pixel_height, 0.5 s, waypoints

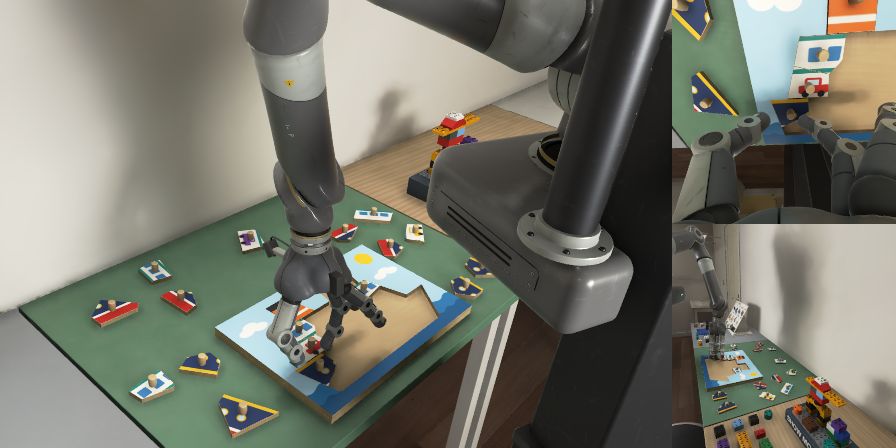R 24 711 800, 8 99 -9, 74 0 67, 37, tips 0 -31 176, 30 121 160, 0 29 178, -30 118 162. Base. Camera 782, 4 52 85, 100 -9 0

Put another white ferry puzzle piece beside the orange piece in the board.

R217345080504436507501t500499500i500503497m500501500r500506495 B500500500
